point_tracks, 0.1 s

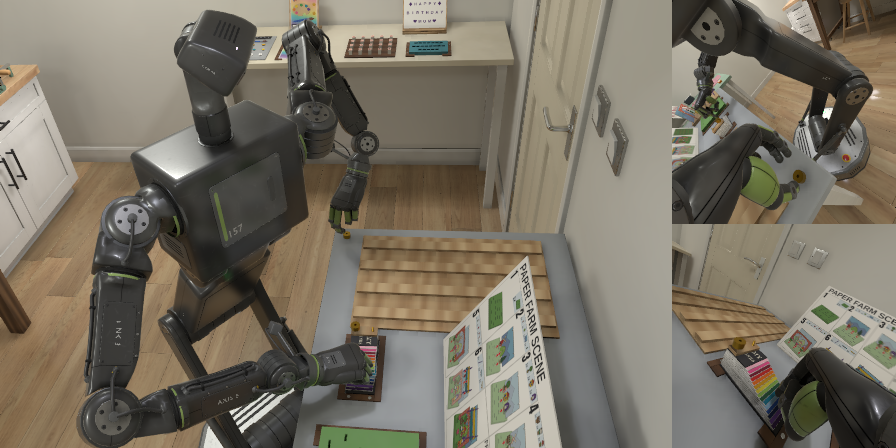R 44 307 1253, 34 51 79, 86 -51 -4, 0, tips 21 44 80, 17 48 125, 6 44 74, -10 40 66, -22 38 60. L 23 -3 1620, 8 78 62, 52 -57 64, 34, tips 15 -22 125, 24 -71 125, 6 -71 125, -10 -40 66, -21 -39 60. Base. Camera 1069, -7 -78 -63
0: (336.2, 349.9, 1.159)
1: (351.7, 372.2, 1.253)
2: (360.0, 367.4, 1.253)
3: (0.021, 0.044, 0.080)
4: (0.017, 0.048, 0.125)
5: (0.006, 0.044, 0.074)
6: (-0.010, 0.040, 0.066)
7: (-0.022, 0.038, 0.060)
10: (340.3, 185.8, 1.545)
11: (348.5, 216.4, 1.638)
12: (338.4, 227.6, 1.603)
13: (0.015, -0.022, 0.125)
14: (0.024, -0.071, 0.125)
15: (0.006, -0.071, 0.125)
16: (-0.010, -0.040, 0.066)
17: (-0.021, -0.039, 0.060)
base: (0.000, 0.000, 0.000)

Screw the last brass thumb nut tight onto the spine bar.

0: (336.4, 349.8, 1.159)
1: (351.9, 372.1, 1.254)
2: (360.1, 367.3, 1.253)
6: (-0.010, 0.040, 0.067)
10: (340.2, 189.1, 1.556)
11: (348.2, 219.3, 1.649)
12: (338.4, 230.6, 1.614)
14: (0.024, -0.070, 0.125)
16: (-0.010, -0.040, 0.065)
